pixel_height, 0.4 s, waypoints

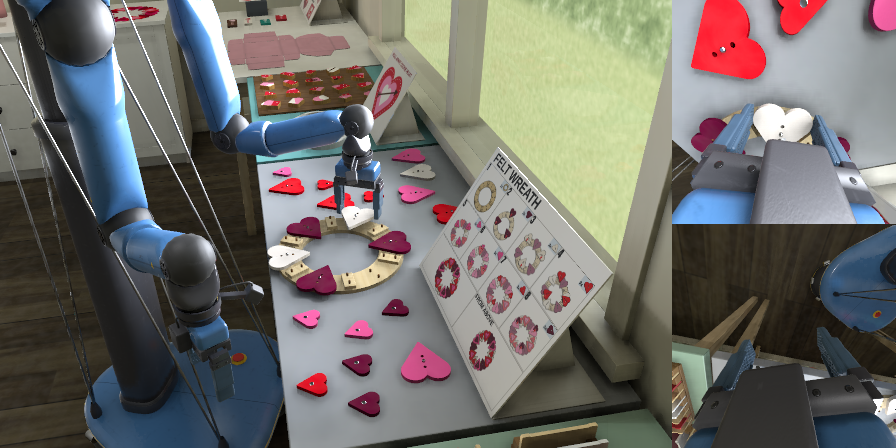R -232 728 727, 0 100 0, -57 0 82, 90. L 23 758 1273, 0 100 0, 94 0 -35, 82. Base. Camera 795, -2 53 85, 100 4 0

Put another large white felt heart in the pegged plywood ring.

R210372067 L358213025500499500499 B500500500
